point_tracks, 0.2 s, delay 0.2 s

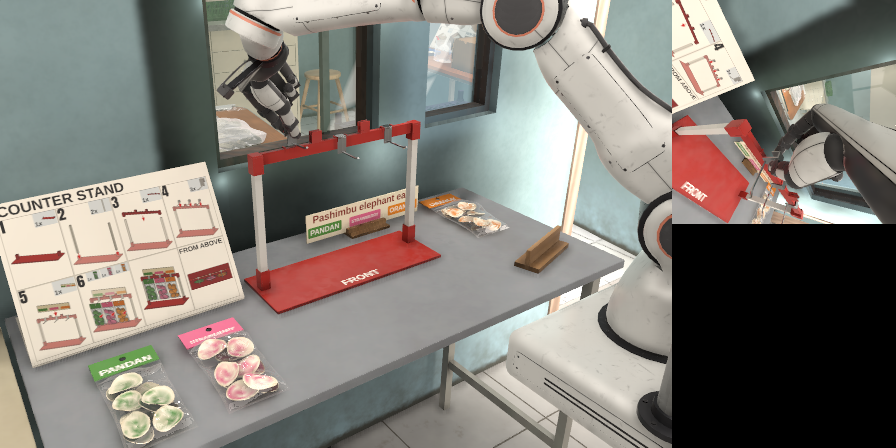R -89 -196 1261, 49 60 63, -58 -32 75, 0, tips 30 51 177, 31 85 180, 8 50 102, -13 47 96, -28 48 88. Base. Camera 722, -1 -90 -43
0: (255.9, 79.1, 1.185)
1: (292.8, 125.2, 1.253)
2: (287.6, 123.2, 1.268)
3: (0.030, 0.051, 0.177)
4: (0.031, 0.085, 0.180)
5: (0.008, 0.050, 0.102)
6: (-0.013, 0.047, 0.096)
7: (-0.028, 0.048, 0.088)
base: (0.000, 0.000, 0.000)

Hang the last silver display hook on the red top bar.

0: (255.8, 84.8, 1.189)
1: (292.2, 129.5, 1.260)
2: (286.6, 127.4, 1.275)
3: (0.031, 0.060, 0.175)
4: (0.030, 0.077, 0.177)
5: (0.008, 0.051, 0.103)
6: (-0.013, 0.047, 0.095)
7: (-0.026, 0.048, 0.088)
